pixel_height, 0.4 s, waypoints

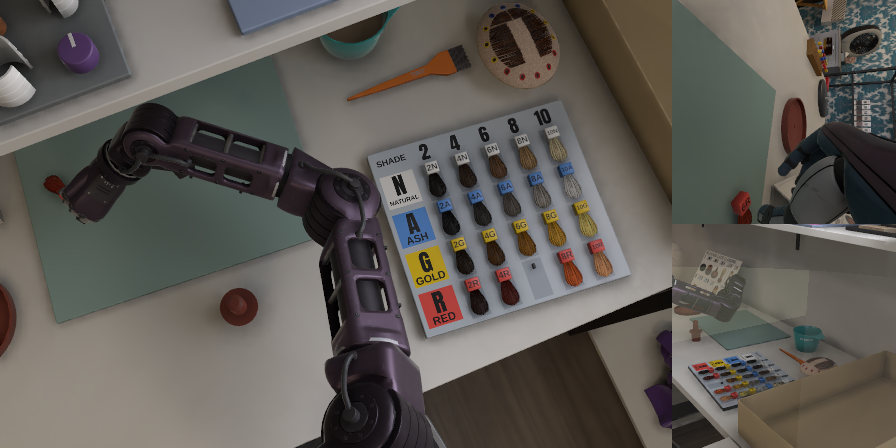R -365 1045 292, -54 79 29, -44 3 -90, 19, tips 13 17 104, 13 62 106, 5 36 62, -9 34 55, -18 33 50. Base. Camera 1130, 0 97 23, 100 0 0

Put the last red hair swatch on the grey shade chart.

R061190058489521490499t500500500i500500500m500500500r500500501l500500500 B500500500
